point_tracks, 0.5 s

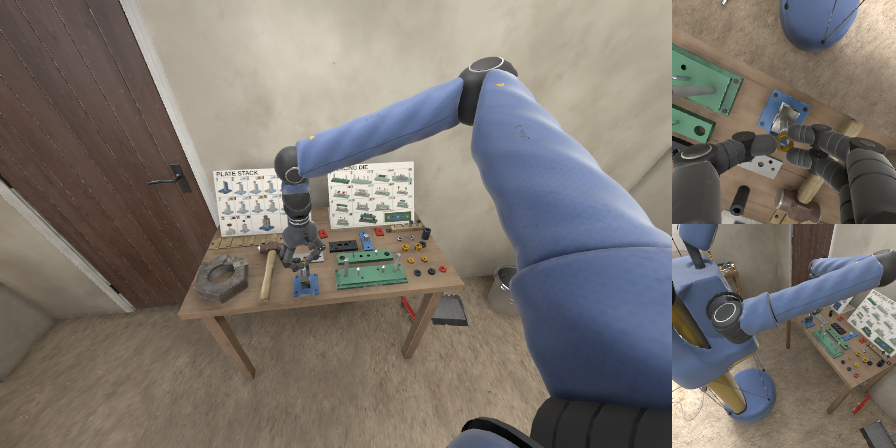R -110 134 763, -2 79 61, -87 29 -40, 10, tips 0 -19 158, 15 13 160, -15 14 160. Base. Head -14 38. Camera 1500, 0 -78 -62
0: (299.9, 235.8, 0.690)
1: (306.8, 260.8, 0.770)
2: (298.5, 264.0, 0.757)
3: (0.000, -0.019, 0.158)
4: (0.015, 0.013, 0.160)
5: (-0.015, 0.014, 0.160)
base: (0.000, 0.000, 0.000)
head: (-0.243, 0.663)

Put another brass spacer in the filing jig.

0: (300.2, 238.3, 0.695)
1: (305.6, 263.4, 0.773)
2: (300.2, 265.5, 0.765)
3: (0.000, -0.016, 0.157)
4: (0.015, 0.009, 0.158)
5: (-0.015, 0.009, 0.157)
